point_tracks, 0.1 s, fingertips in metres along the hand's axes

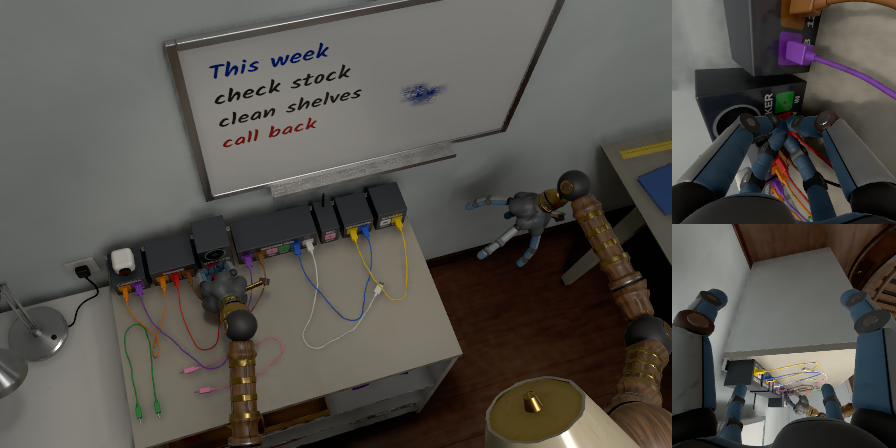R 462 29 1892, -53 45 72, -51 50 -70, 195, tips 0 -110 179, 109 0 179, 0 109 179, -109 0 179. L -343 134 1844, -39 -41 83, 78 33 53, 4, tips 0 16 177, 7 3 173, -1 -8 173, -15 -6 177. Base. Camera 1755, 4 -47 -88
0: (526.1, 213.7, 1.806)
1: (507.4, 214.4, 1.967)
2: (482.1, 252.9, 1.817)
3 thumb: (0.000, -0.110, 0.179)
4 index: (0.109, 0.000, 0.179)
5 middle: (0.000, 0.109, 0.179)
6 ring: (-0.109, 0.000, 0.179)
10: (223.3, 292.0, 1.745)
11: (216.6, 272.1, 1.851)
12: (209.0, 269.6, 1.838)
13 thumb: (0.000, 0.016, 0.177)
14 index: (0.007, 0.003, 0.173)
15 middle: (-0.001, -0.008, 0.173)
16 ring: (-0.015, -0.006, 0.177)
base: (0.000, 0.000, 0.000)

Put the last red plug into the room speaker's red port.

0: (526.0, 213.7, 1.807)
1: (507.3, 214.3, 1.968)
2: (481.9, 252.9, 1.817)
10: (223.4, 291.9, 1.746)
11: (216.2, 271.7, 1.851)
12: (209.9, 269.6, 1.840)
13 thumb: (0.000, 0.008, 0.173)
14 index: (-0.001, 0.001, 0.168)
15 middle: (-0.001, 0.000, 0.169)
16 ring: (-0.002, -0.001, 0.170)
